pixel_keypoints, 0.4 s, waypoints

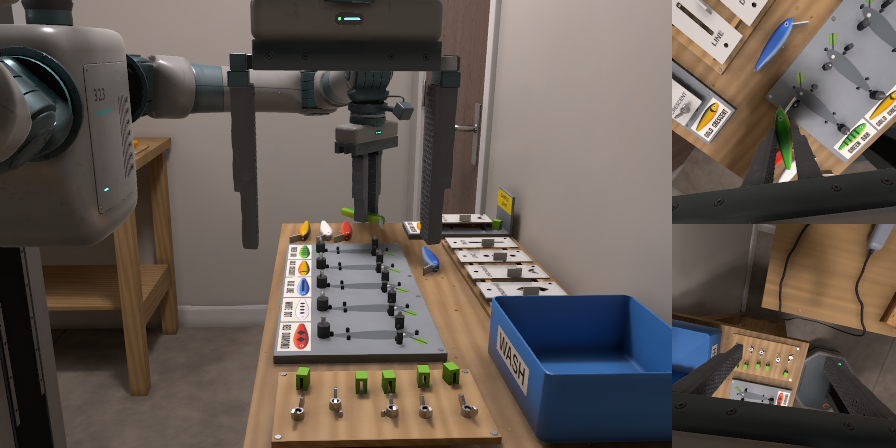R 5 3 462, -1 96 28, -99 2 -11, 128. L 56 -19 1107, 0 96 28, -64 22 -74, 23. Base. Camera 350, 0 -96 -28

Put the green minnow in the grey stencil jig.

R507264502 L528392470523494470530487471 B500500500
